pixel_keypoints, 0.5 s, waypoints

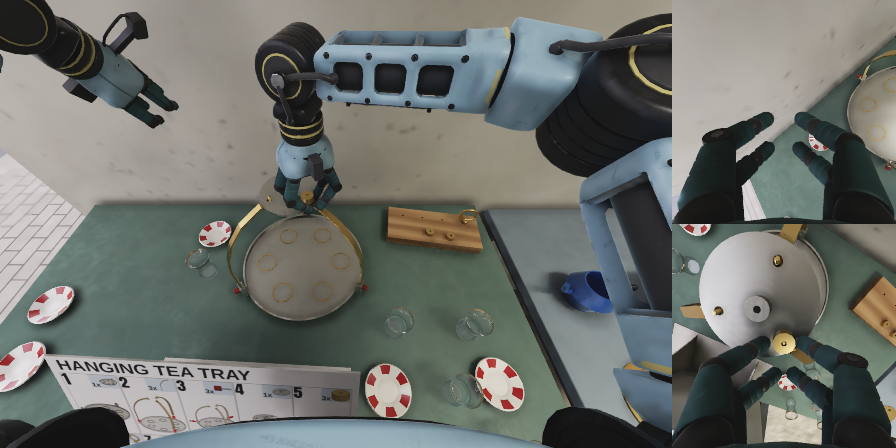R -46 -43 455, 0 61 79, 90 -35 27, 26, tips 19 -22 131, 19 21 131, -19 10 128, -19 -10 128. L -326 -218 454, 0 -4 100, 71 71 3, 21, tips 19 18 131, 19 -18 131, -19 -18 131, -19 18 131. Base. Head 0 52. Camera 634, 0 -61 -79

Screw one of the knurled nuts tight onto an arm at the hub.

R475368532480468505480439545t499499500i500503500m500512503r500488503 L257261500330334500312306500t500500500i500499500m500499500r500500500 B500500500
